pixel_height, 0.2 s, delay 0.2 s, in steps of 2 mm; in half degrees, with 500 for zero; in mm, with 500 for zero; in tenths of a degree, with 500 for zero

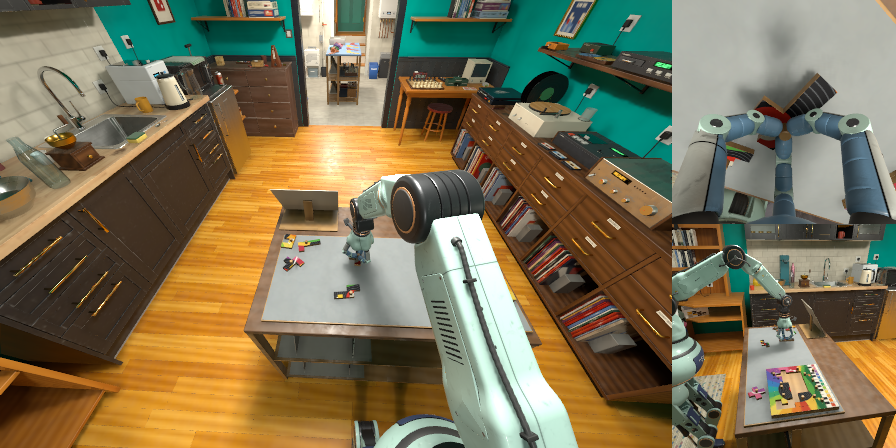R 86 706 508, 0 100 1, 100 0 2, 7, tips 0 -11 132, 11 6 131, -10 5 132. Base. Camera 1563, 0 72 70, 100 0 0

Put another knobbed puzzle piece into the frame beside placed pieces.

R386253445500540500493t500511493i486492489m514492488 B500500500
